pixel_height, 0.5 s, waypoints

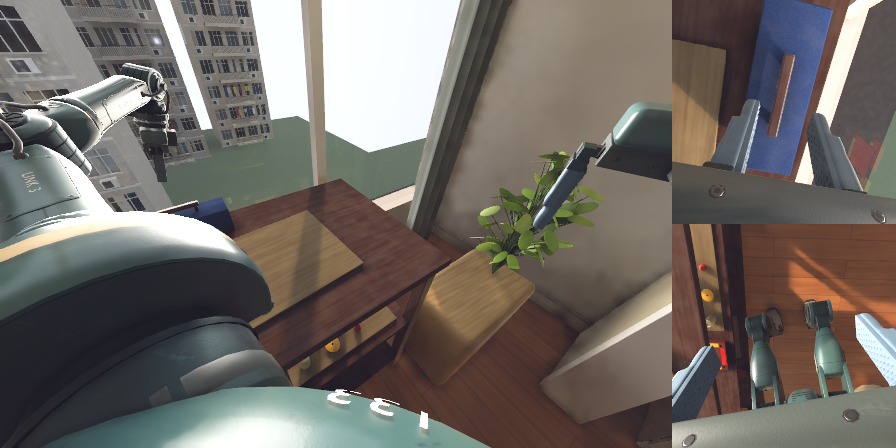R 291 160 170, 0 100 0, 73 0 -68, 110. L -463 270 546, -21 97 -14, -56 0 83, 40. Base. Head 43 39. Camera 493, 0 63 78, 100 0 0

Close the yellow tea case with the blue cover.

done
